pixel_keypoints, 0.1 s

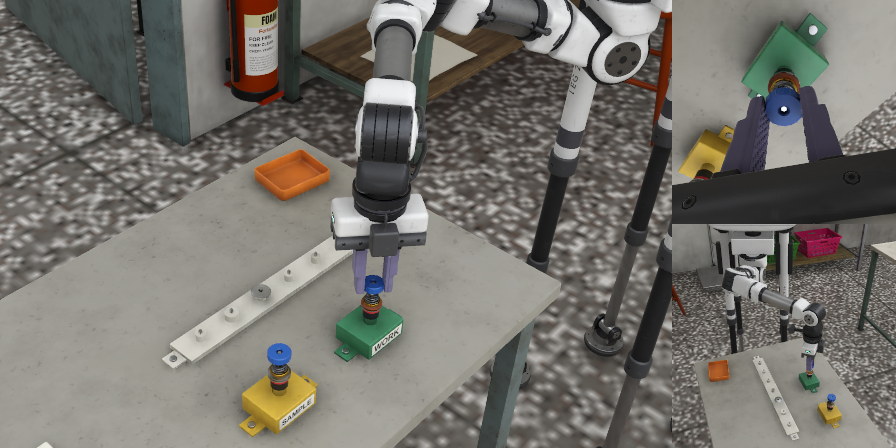R 48 73 1216, -4 79 61, 99 -6 14, 25. Base. Camera 909, 4 -78 -62

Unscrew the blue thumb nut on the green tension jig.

R543472500529586500543581500
